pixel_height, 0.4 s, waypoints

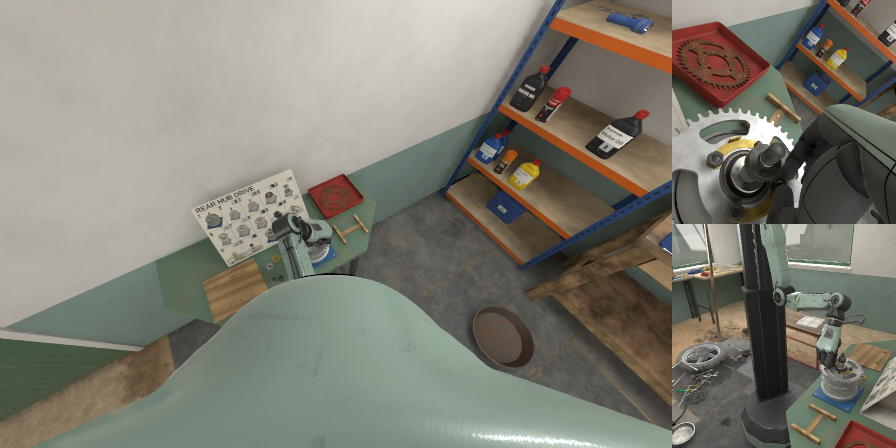R -77 851 445, -7 100 -4, 82 9 56, 0, tips 22 41 129, 24 68 130, 8 52 83, -13 48 74. Base. Head -3 58. Camera 992, 0 85 53, 100 0 0

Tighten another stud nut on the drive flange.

R316241142499563500499t501510496i502491496m500500495r500501496 B500500500
